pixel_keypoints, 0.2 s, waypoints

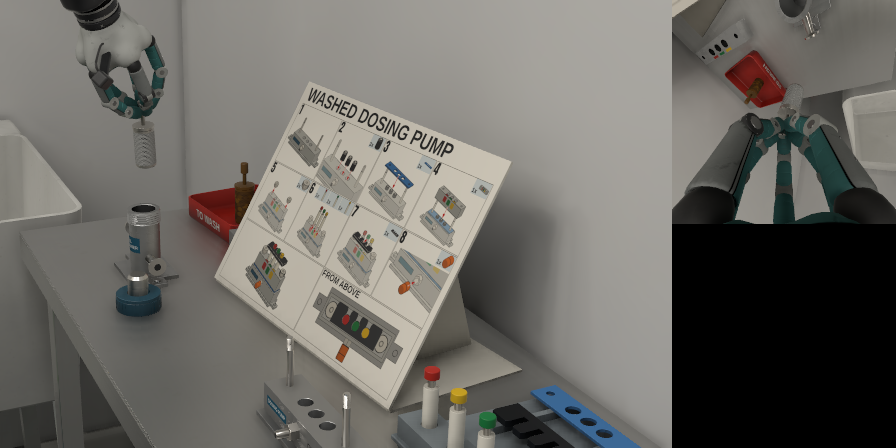R -279 -171 1595, 23 69 68, -61 -44 65, 7, tips 0 -12 146, 12 -4 147, 7 8 146, -7 10 146, -12 -4 146. Camera 621, 2 -94 -35

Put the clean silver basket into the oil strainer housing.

R273229472308339473302331471t500508496i488504493m493491493r506489493l511504493
